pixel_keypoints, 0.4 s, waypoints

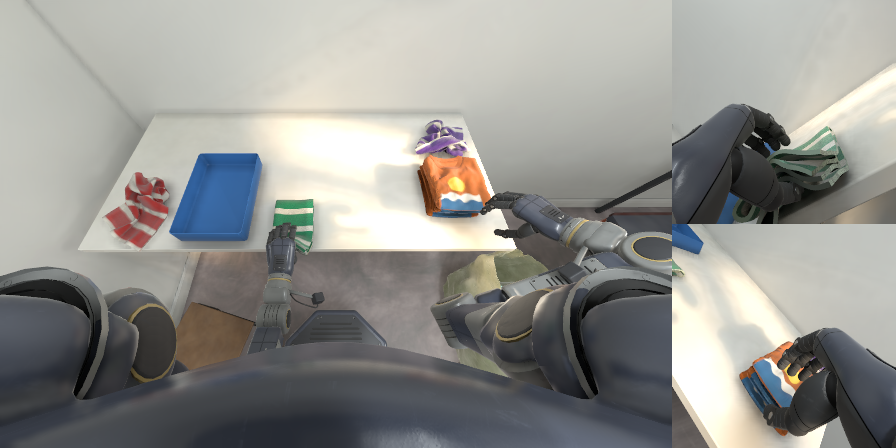R 391 -7 557, -19 15 97, -46 -89 5, 44, tips 15 17 124, 21 76 126, 4 77 126, -13 77 122, -27 79 109. L -130 42 678, 0 -36 93, 0 93 36, 44, tips 15 -19 124, 21 -76 125, 4 -79 125, -12 -75 121, -28 -77 109. Base. Head 0 62. Camera 666, 0 -47 -88

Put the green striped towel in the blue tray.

R708479500663513500648475501t500500500i500499500m500500499r500500500l500499500 L448546503457534505456502504t500502500i500499500m500501500r500497500l500497500 B500500500
